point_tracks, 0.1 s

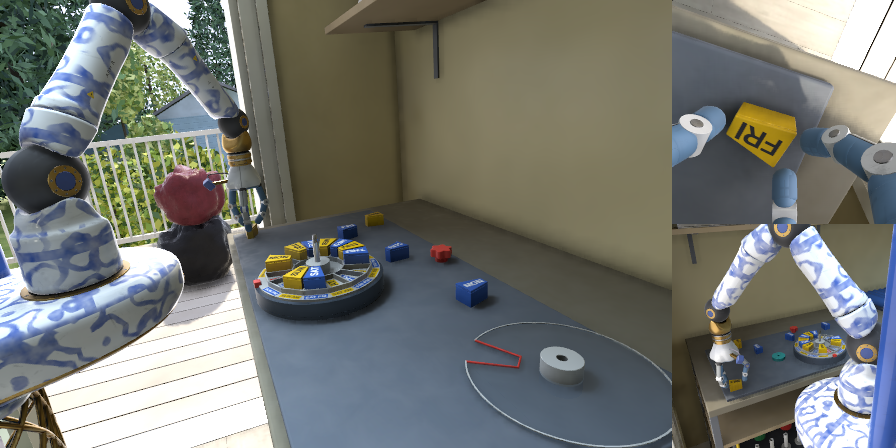R -226 -9 1038, 10 95 29, -12 -28 95, 47, tips 0 -52 147, 18 11 147, -18 11 147. Base. Camera 318, -10 -95 -29
0: (241.5, 174.8, 1.003)
1: (248.1, 223.2, 1.006)
2: (250.4, 216.4, 1.070)
3: (0.000, -0.052, 0.147)
4: (0.018, 0.011, 0.147)
5: (-0.018, 0.011, 0.147)
base: (0.000, 0.000, 0.000)

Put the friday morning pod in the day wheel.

0: (241.7, 178.0, 1.006)
1: (248.2, 226.3, 1.009)
2: (250.5, 219.3, 1.072)
5: (-0.018, 0.011, 0.146)
